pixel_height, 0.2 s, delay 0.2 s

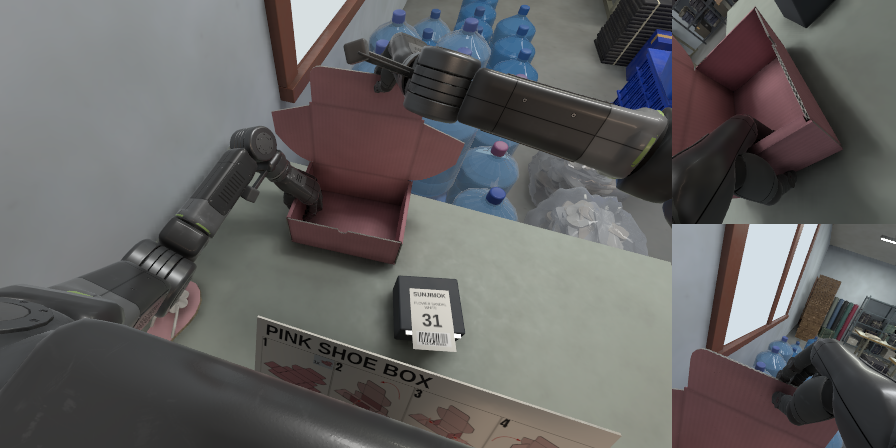R 79 332 523, -26 84 47, 22 -42 88, 0, tips 16 40 123, 22 54 125, 4 52 124, -12 50 122, -28 53 109. L -86 646 461, -11 99 4, -98 -12 14, 5, tips 16 -37 123, 21 -56 124, 4 -59 124, -12 -61 121, -29 -60 109. Base. Head 17 56. Camera 667, 0 83 55, 100 0 0

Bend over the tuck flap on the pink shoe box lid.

R378089328510500498500t502525489i497484493m501494497r501495497l501498499 L301215013497499502495t503486495i499505498m500503499l500502500 B500500500
